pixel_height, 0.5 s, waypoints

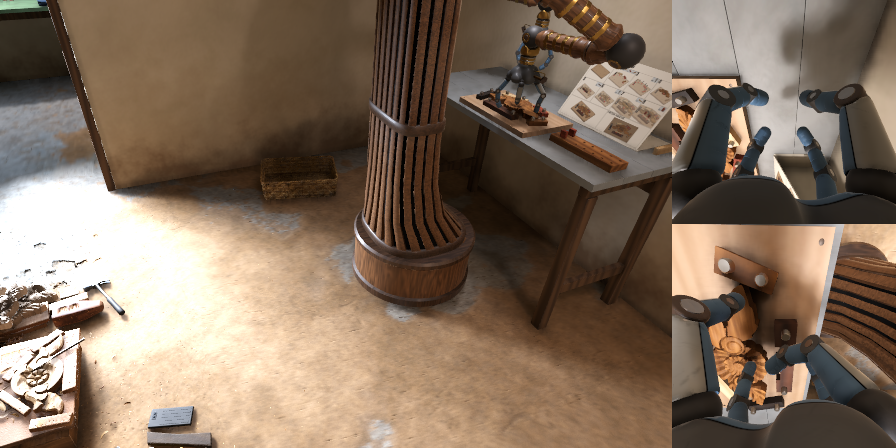R 781 726 1900, 0 100 0, -93 0 38, 130, tips 0 -82 179, -21 0 142, 0 67 181, -86 0 185. L 965 666 2284, 0 100 0, 39 0 92, 67, tips 0 43 179, 43 0 179, 0 -44 179, -44 0 179. Base. Camera 808, 1 58 81, 100 -1 0

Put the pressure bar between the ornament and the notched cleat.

R521103096498512501515t500500500i493500485m500515498r473500493 L531064142t500500500i500500500m500500500r501500500 B500500500
